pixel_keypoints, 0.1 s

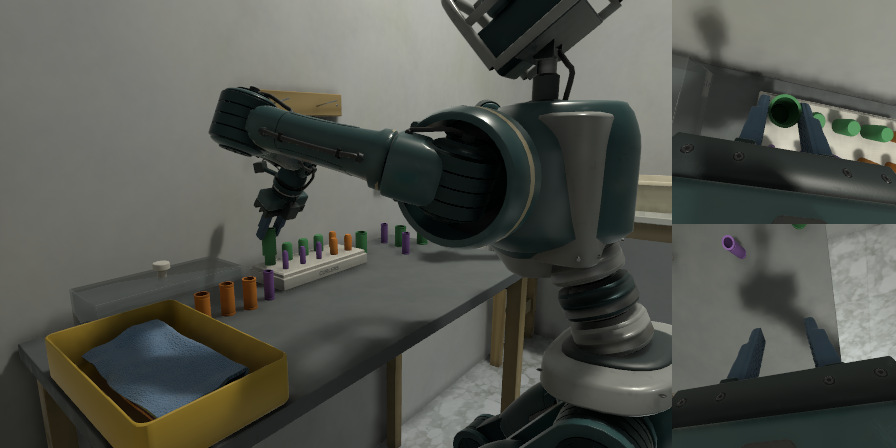R 349 -88 1216, -16 92 36, 69 -16 71, 47. L -159 19 1067, -39 74 55, 69 -16 71, 33. Base. Camera 345, -2 -98 -20

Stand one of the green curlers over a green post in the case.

R640384500 L449455501440511499424516504 B500500500
